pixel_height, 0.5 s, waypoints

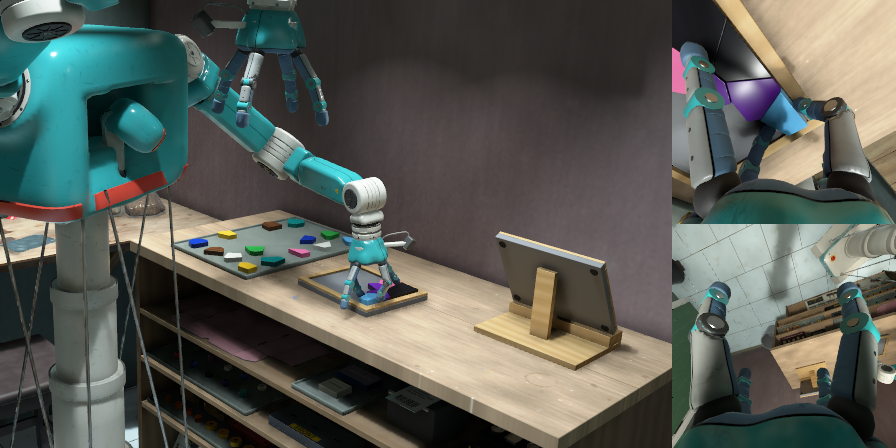R -77 172 1080, 0 100 0, 36 0 93, 126, tips 0 -73 123, 72 0 123, 0 72 123, -72 0 123. L 103 644 1672, 12 99 -4, 74 -11 -67, 32, tips 0 22 123, 89 0 115, 0 -23 123, -83 0 118. Base. Camera 676, 1 28 96, 100 -5 0

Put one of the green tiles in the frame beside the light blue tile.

R268110504m500500500 L362278059500505501522t500512500i506500495m500489500r489500493 B500500500
